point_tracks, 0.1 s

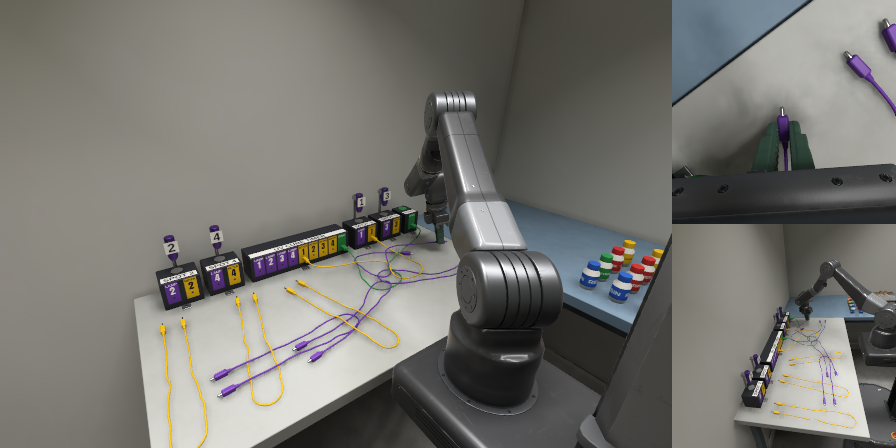R 376 56 1206, 21 89 40, 4 40 -91, 11. Base. Camera 585, -2 -91 -40
0: (436.1, 208.2, 1.158)
1: (437.6, 236.5, 1.220)
2: (440.4, 240.3, 1.192)
base: (0.000, 0.000, 0.000)

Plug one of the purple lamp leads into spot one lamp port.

0: (429.9, 202.6, 1.139)
1: (431.0, 231.8, 1.201)
2: (434.0, 234.1, 1.183)
